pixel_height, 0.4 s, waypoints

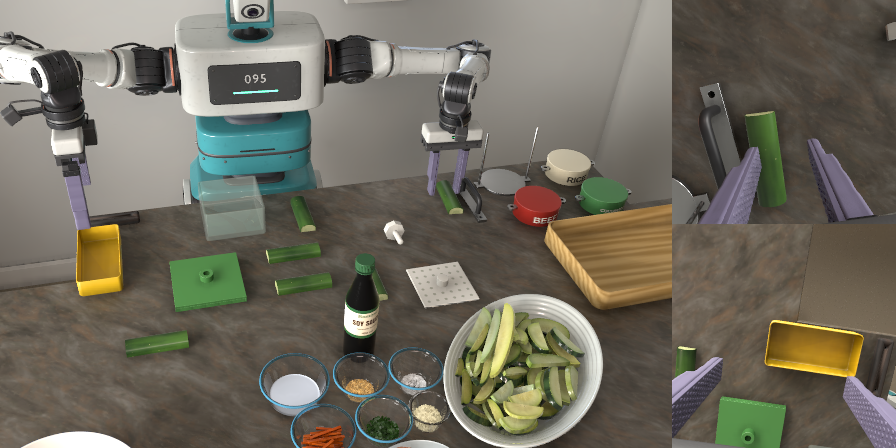R -441 811 1100, 0 100 0, -26 0 97, 128. L 286 974 1408, 0 100 0, -98 0 -18, 50. Base. Camera 1022, 2 61 79, 100 -3 0

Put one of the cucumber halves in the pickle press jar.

R082199212 L449187039500501500491 B500500500
